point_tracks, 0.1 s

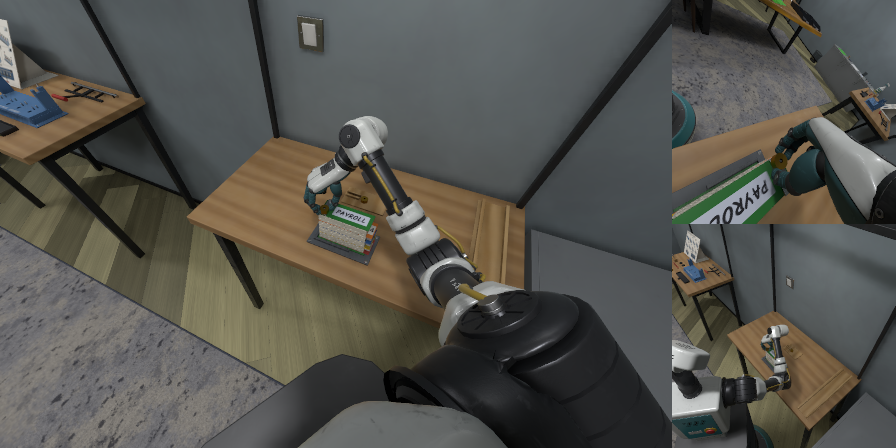R -30 -45 716, 0 63 77, -99 13 -11, 20, tips 15 29 125, 24 65 126, 6 64 125, -10 40 66, -21 39 59. Base. Head -34 49. Camera 661, 1 -64 -77
0: (322.0, 170.8, 0.623)
1: (331.2, 205.2, 0.718)
2: (316.3, 207.1, 0.714)
3: (0.015, 0.029, 0.125)
4: (0.024, 0.065, 0.126)
5: (0.006, 0.064, 0.125)
6: (-0.010, 0.040, 0.066)
7: (-0.021, 0.039, 0.059)
base: (0.000, 0.000, 0.000)
head: (-0.598, 0.849)

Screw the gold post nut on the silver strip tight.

0: (322.0, 170.6, 0.623)
1: (328.0, 205.1, 0.718)
2: (319.0, 207.0, 0.714)
3: (0.016, 0.036, 0.123)
4: (0.023, 0.062, 0.124)
5: (0.006, 0.063, 0.124)
6: (-0.010, 0.040, 0.064)
7: (-0.021, 0.039, 0.057)
head: (-0.597, 0.849)
